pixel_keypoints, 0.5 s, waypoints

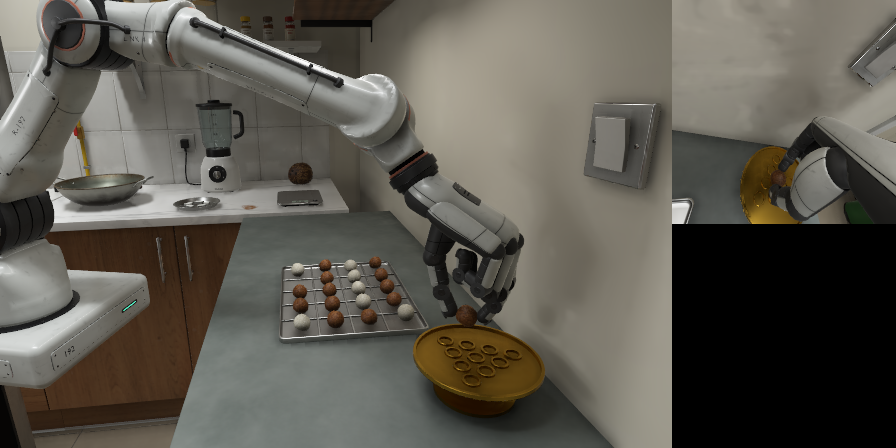R 184 116 591, 1 96 29, 93 10 -36, 13, tips 22 42 176, 22 88 178, 9 63 91, -15 60 81, -31 59 74. Base. Camera 397, -2 -96 -29

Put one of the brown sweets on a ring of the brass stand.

R677517426661646428677651434t500505499i500495498m500500500r500500500l501499501 B501500500
